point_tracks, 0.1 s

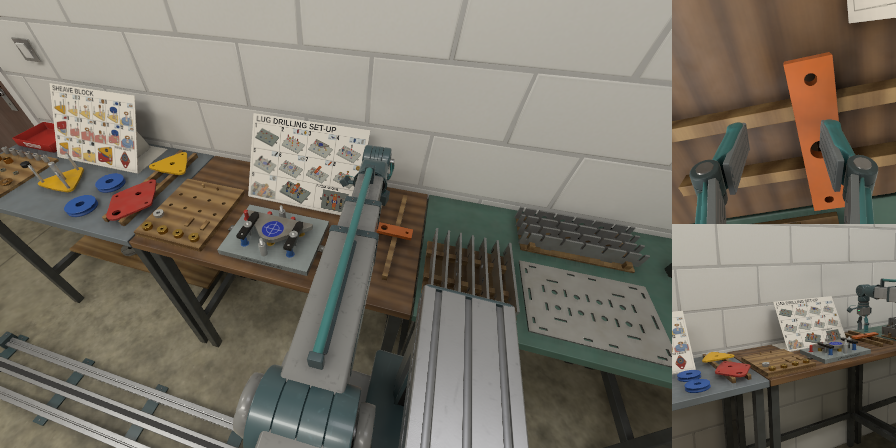R 106 -12 994, -1 70 72, 46 -63 62, 54. Base. Camera 786, 0 -70 -72
0: (371.9, 189.8, 0.909)
1: (363.6, 226.6, 0.971)
2: (372.9, 212.0, 1.017)
base: (0.000, 0.000, 0.000)

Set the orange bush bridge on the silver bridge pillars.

0: (386.2, 191.2, 0.925)
1: (379.1, 227.8, 0.986)
2: (384.4, 212.4, 1.035)
